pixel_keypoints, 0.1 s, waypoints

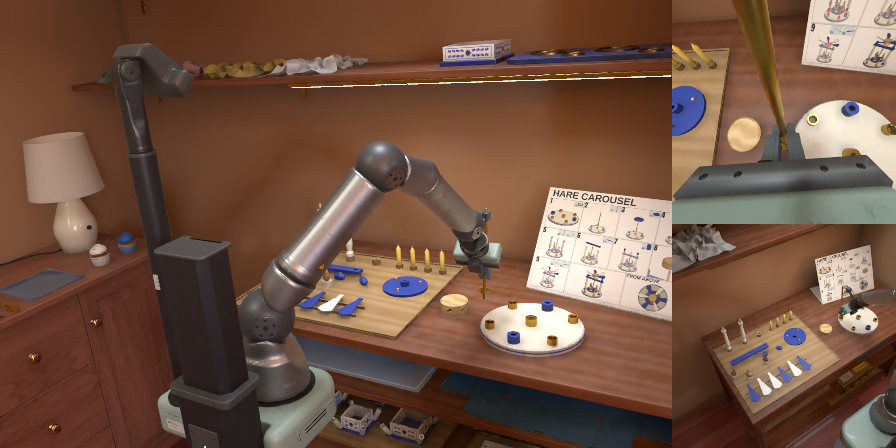R 391 131 1664, 36 58 74, 87 7 -48, 8. Camera 1594, -10 -94 -32

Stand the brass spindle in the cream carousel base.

R656541475661578476668580478
